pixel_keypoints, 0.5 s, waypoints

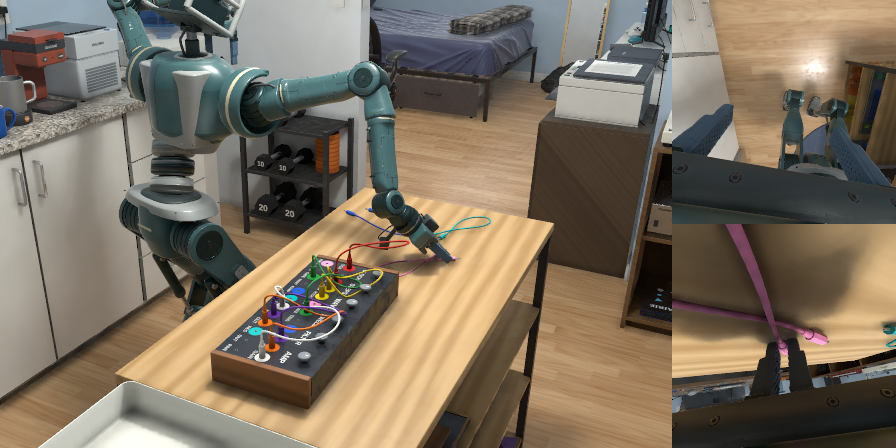R 268 78 1808, 70 60 38, -14 -41 90, 11. L -368 -535 2377, 0 91 41, 74 28 -61, 110. Base. Camera 1621, 1 -91 -41

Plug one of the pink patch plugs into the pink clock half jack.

R573470475603520486600515481 L384194500399256500373247500 B500500500
